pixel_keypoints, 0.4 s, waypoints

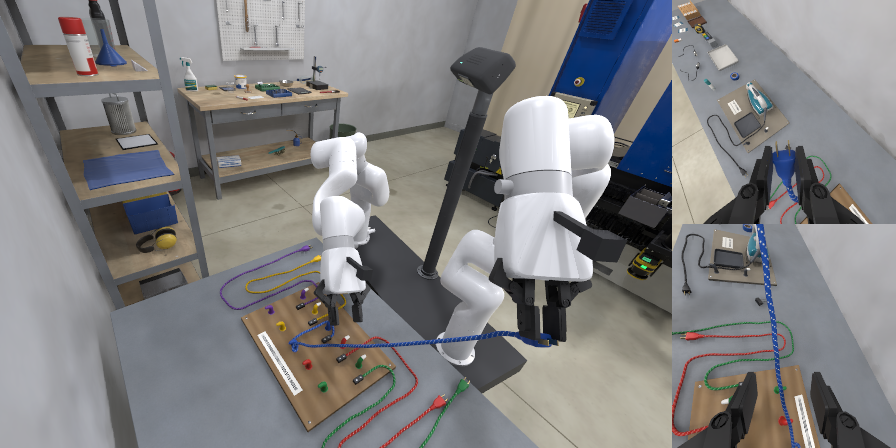R 22 208 746, 10 96 -25, -86 -5 -51, 56. L 254 116 398, -6 99 -16, -100 -7 -4, 23. Camera 858, 8 -82 -56

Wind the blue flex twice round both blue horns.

R519545438543622434518629420 L699496500696638500711639498
